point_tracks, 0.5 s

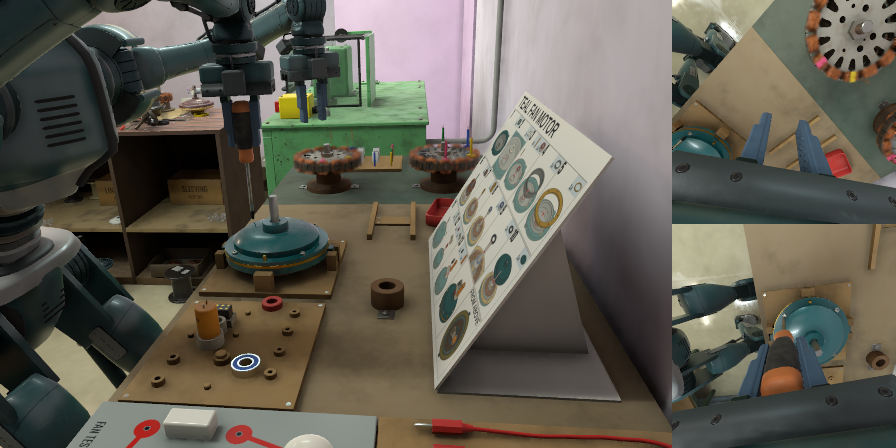R -151 -141 893, 4 93 37, 100 -3 -3, 29. L -47 -222 1103, 5 93 36, 89 -21 41, 30. Base. Camera 386, -5 -93 -36
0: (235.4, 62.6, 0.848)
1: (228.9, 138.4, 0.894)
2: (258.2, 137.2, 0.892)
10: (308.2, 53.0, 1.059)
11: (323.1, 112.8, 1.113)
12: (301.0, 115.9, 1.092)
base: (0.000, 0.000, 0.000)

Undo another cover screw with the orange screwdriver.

0: (234.8, 62.3, 0.849)
1: (239.0, 137.0, 0.899)
2: (248.1, 138.1, 0.888)
10: (308.3, 53.1, 1.059)
11: (323.1, 112.9, 1.113)
12: (301.0, 115.9, 1.093)
